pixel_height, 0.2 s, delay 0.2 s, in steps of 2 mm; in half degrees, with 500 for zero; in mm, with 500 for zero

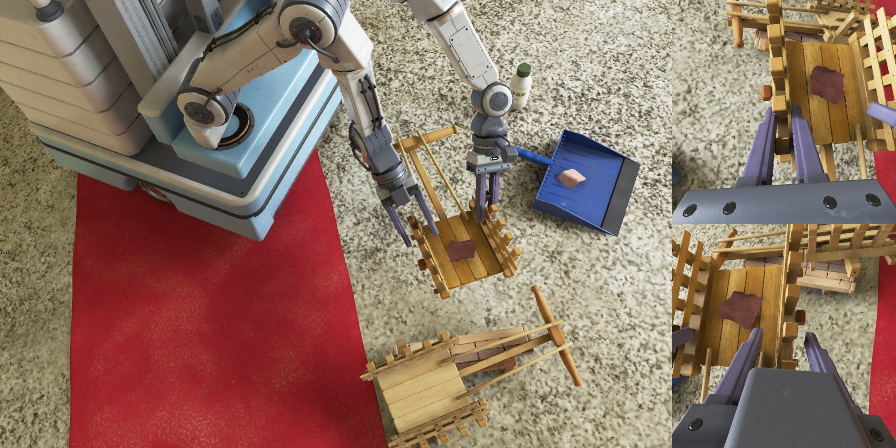R 61 1063 580, 37 79 -49, -93 26 -27, 48. L 202 1063 622, -3 79 -61, -93 -25 -28, 16. Camera 1279, -9 86 50, 99 11 0

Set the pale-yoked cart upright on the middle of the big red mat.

R419234108500500500460 L485213108500500501484
